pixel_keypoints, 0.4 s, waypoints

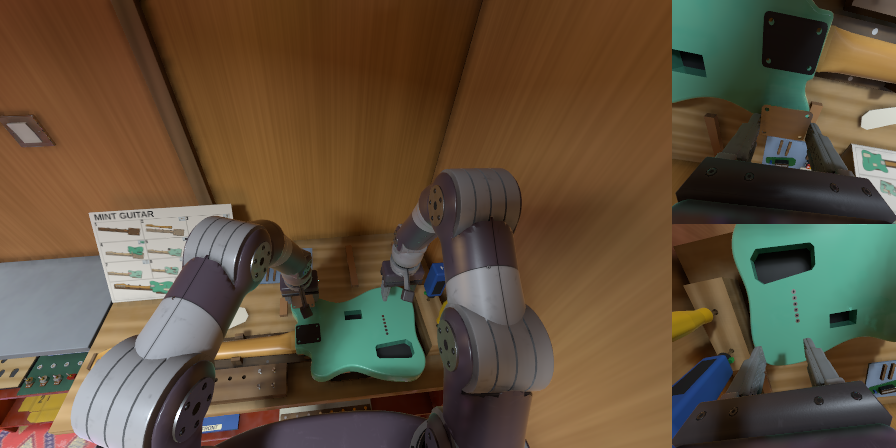R 164 190 784, 0 71 70, -99 7 -8, 54. L -95 209 825, -1 56 83, -99 8 -7, 63. Base. Camera 843, 0 -72 -70

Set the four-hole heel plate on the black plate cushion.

R566562498572600499545604499 L467616456457640461483637460 B500500500
